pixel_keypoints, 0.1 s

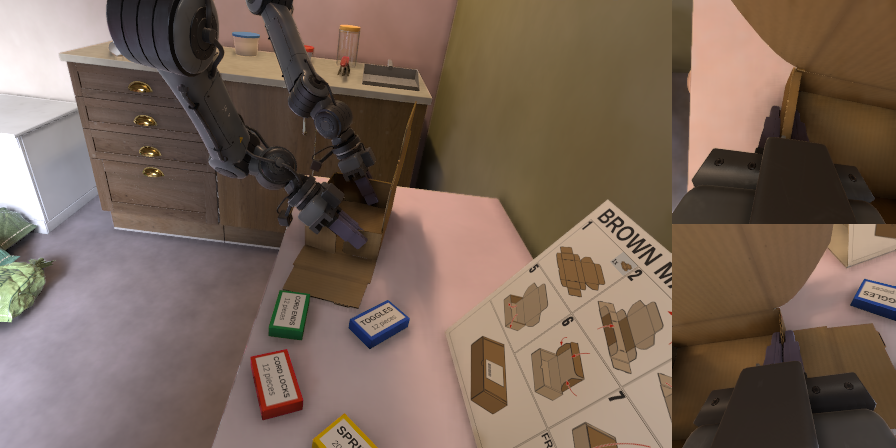R 45 28 780, 76 63 18, -22 50 -84, 6. L 89 -66 980, 46 82 35, -23 49 -84, 15. Base. Camera 474, 10 -85 -52

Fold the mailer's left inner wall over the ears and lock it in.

R475465505523519501521526508 L513402506534469511535462504 B500500500
